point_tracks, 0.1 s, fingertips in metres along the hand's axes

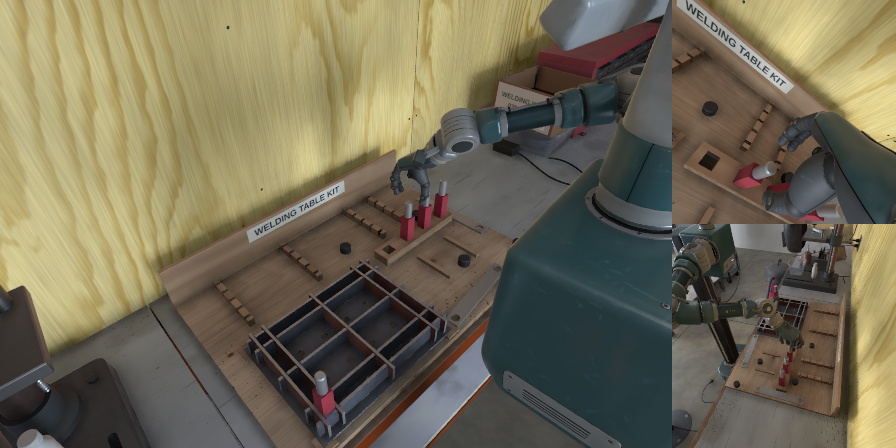R 182 -73 1002, 7 78 62, -66 -43 61, 58, tips 15 10 124, 23 83 125, 6 83 125, -10 40 66, -21 39 60. Base. Camera 749, -6 -78 -62
0: (411.4, 149.7, 0.928)
1: (421.4, 199.7, 0.978)
2: (397.0, 187.4, 1.026)
3 thumb: (0.015, 0.010, 0.124)
4 index: (0.023, 0.083, 0.125)
5 middle: (0.006, 0.083, 0.125)
6 ring: (-0.010, 0.040, 0.066)
7 little: (-0.021, 0.039, 0.060)
base: (0.000, 0.000, 0.000)

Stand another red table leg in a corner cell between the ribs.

0: (411.4, 150.4, 0.929)
1: (420.9, 200.0, 0.980)
2: (397.4, 188.1, 1.026)
3 thumb: (0.015, 0.013, 0.124)
4 index: (0.023, 0.080, 0.125)
5 middle: (0.006, 0.081, 0.125)
6 ring: (-0.010, 0.040, 0.065)
